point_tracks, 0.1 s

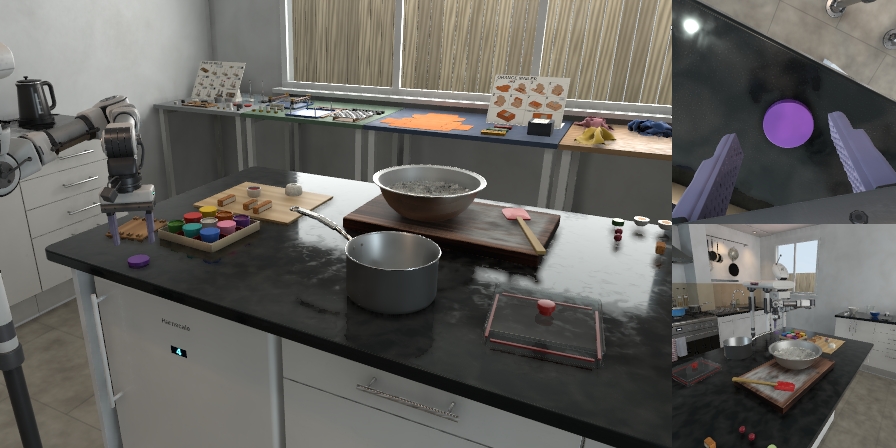R -464 33 1285, 1 94 35, -99 7 -15, 66. Base. Camera 557, 0 -93 -36
0: (125.6, 187.5, 1.243)
1: (152.3, 236.3, 1.292)
2: (113.6, 238.9, 1.279)
base: (0.000, 0.000, 0.000)

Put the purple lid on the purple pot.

0: (127.6, 193.3, 1.259)
1: (153.9, 241.2, 1.308)
2: (115.6, 243.8, 1.296)
